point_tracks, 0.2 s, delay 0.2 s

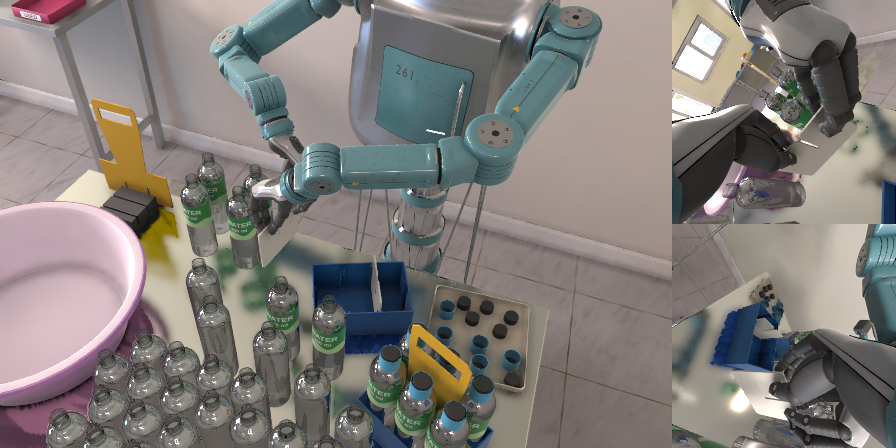R -86 -39 1175, -23 93 29, 87 33 -36, 14, tips 15 32 124, 21 61 125, 4 61 126. L -129 6 1129, -15 77 62, 82 45 -36, 0, tips 15 -41 124, 21 -53 125, 5 -53 126. Base. Camera 1003, 2 -71 -71
0: (305.2, 145.9, 1.141)
1: (285.1, 200.8, 1.181)
2: (299.4, 206.2, 1.169)
3: (0.015, 0.032, 0.124)
4: (0.021, 0.061, 0.125)
5: (0.004, 0.061, 0.126)
10: (273.6, 175.1, 1.054)
11: (272.5, 228.2, 1.126)
12: (264.4, 223.6, 1.133)
13: (0.015, -0.041, 0.124)
14: (0.021, -0.053, 0.125)
15: (0.005, -0.053, 0.126)
base: (0.000, 0.000, 0.000)

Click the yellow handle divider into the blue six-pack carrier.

0: (307.9, 132.9, 1.133)
1: (287.5, 188.6, 1.173)
2: (302.1, 193.9, 1.161)
5: (0.004, 0.062, 0.126)
10: (273.7, 175.3, 1.054)
11: (272.6, 228.4, 1.125)
12: (264.6, 223.7, 1.132)
13: (0.017, -0.060, 0.117)
14: (0.020, -0.044, 0.121)
15: (0.005, -0.046, 0.122)
